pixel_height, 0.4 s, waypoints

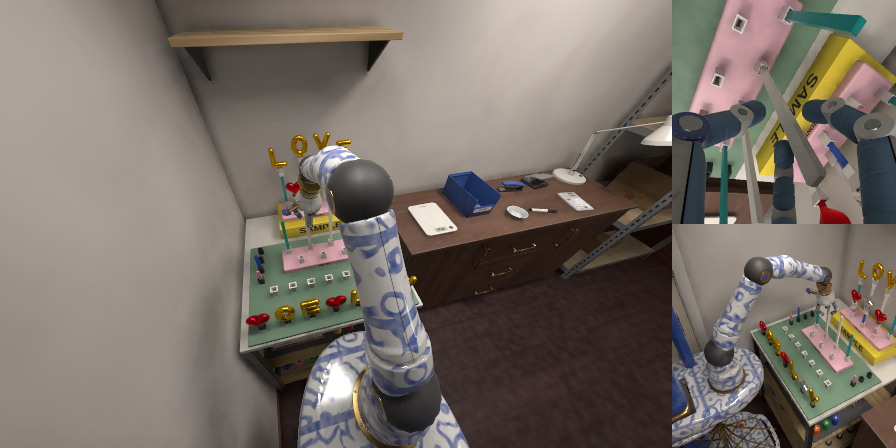R -108 571 602, -17 96 23, -22 -27 94, 35, tips 0 -26 146, 22 13 147, -22 13 147. Base. Head -14 45. Camera 814, 0 71 71, 100 0 0

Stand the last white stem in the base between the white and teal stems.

R306217243500500500468t500499500i479489491m521488491 B500500500
